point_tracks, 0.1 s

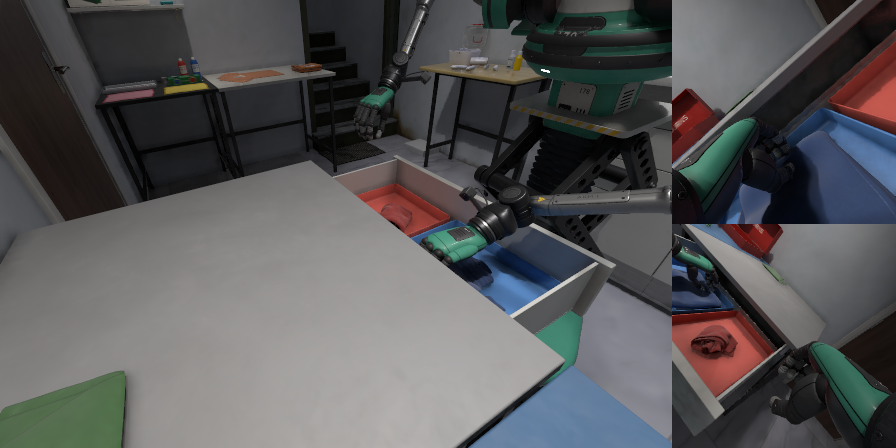R 113 -267 909, -11 90 42, -65 26 -72, 35, tips 15 22 124, 21 72 125, 4 72 125, -13 73 121, -28 75 109. L 175 108 619, -35 84 42, 89 15 43, 15, tips 15 -36 123, 21 -66 125, 4 -66 125, -12 -63 122, -27 -65 109. Base. Camera 487, -5 -82 -57
0: (379.5, 90.5, 0.859)
1: (377.8, 133.5, 0.929)
2: (367.5, 134.4, 0.889)
3: (0.015, 0.022, 0.124)
4: (0.021, 0.072, 0.125)
5: (0.004, 0.072, 0.125)
6: (-0.013, 0.073, 0.121)
7: (-0.028, 0.075, 0.109)
10: (450.5, 226.9, 0.569)
11: (427.3, 276.4, 0.627)
12: (414.1, 275.2, 0.612)
13: (0.015, -0.036, 0.123)
14: (0.021, -0.066, 0.125)
15: (0.004, -0.066, 0.125)
16: (-0.012, -0.063, 0.122)
17: (-0.027, -0.065, 0.109)
base: (0.000, 0.000, 0.000)

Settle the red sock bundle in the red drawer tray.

0: (379.4, 90.6, 0.859)
1: (377.7, 133.6, 0.929)
2: (367.4, 134.4, 0.889)
3: (0.015, 0.021, 0.124)
4: (0.022, 0.072, 0.125)
6: (-0.013, 0.074, 0.122)
10: (450.9, 226.4, 0.568)
11: (429.6, 276.2, 0.629)
12: (412.4, 274.5, 0.609)
13: (0.015, -0.026, 0.124)
14: (0.021, -0.068, 0.125)
15: (0.004, -0.068, 0.125)
16: (-0.012, -0.067, 0.122)
17: (-0.027, -0.070, 0.109)
